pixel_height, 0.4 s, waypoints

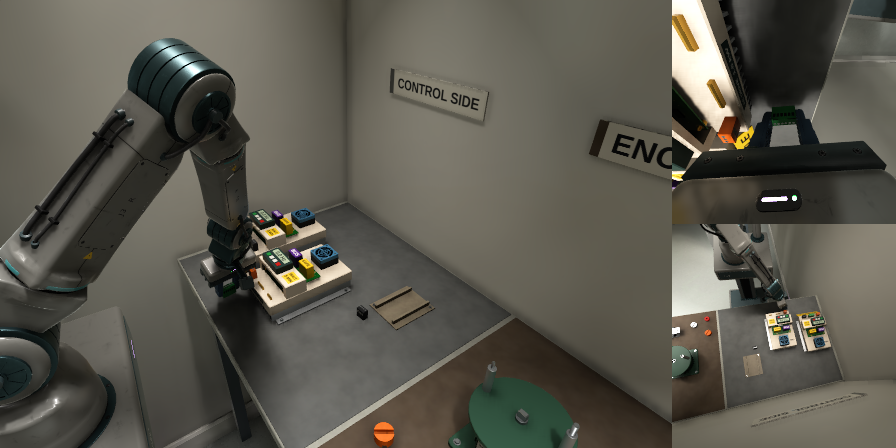R -269 632 739, -24 93 29, -77 0 -64, 33. Camera 670, -1 53 85, 100 2 0

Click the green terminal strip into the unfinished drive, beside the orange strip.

R231271083500552500467
